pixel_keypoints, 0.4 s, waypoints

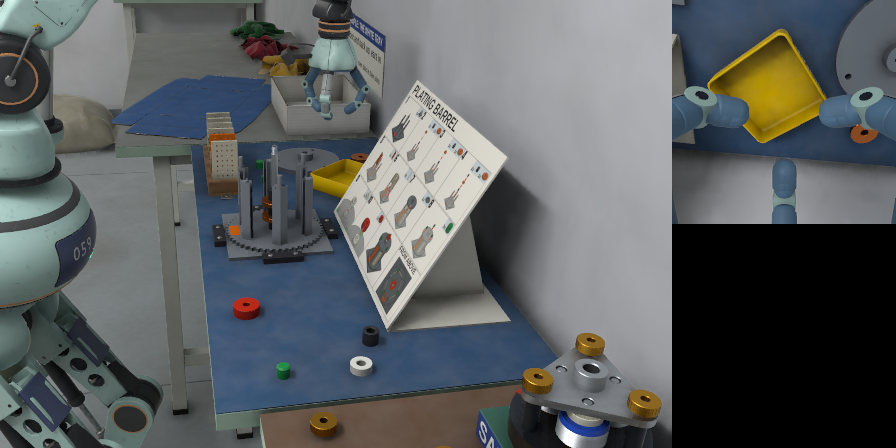R -8 -215 1406, -3 91 42, 20 -41 89, 51, tips 0 -33 134, 29 17 135, -29 17 134. Base. Camera 556, 3 -90 -43

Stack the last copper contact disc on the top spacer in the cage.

R521286607517375604520359603t500499500i500500500m500500500 B500500500
